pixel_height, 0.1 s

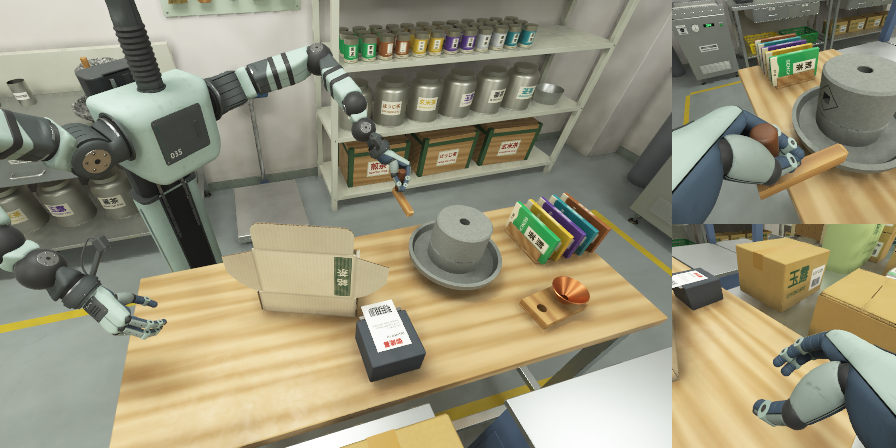R -358 592 366, 50 76 41, 54 9 -84, 38, tips 13 14 104, 20 65 106, 6 65 106, -9 34 55. L 193 591 782, 9 72 -69, -96 -11 -24, 0, tips 13 -39 103, 20 -41 105, 5 -38 104, -8 -37 47. Base. Camera 747, 0 68 73, 100 0 0

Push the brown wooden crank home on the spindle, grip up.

R154313155500500500501t500500500i500500500m500500500r500500499 L415183160500494500500t500484492i497510495m499510493r500501501 B500500500
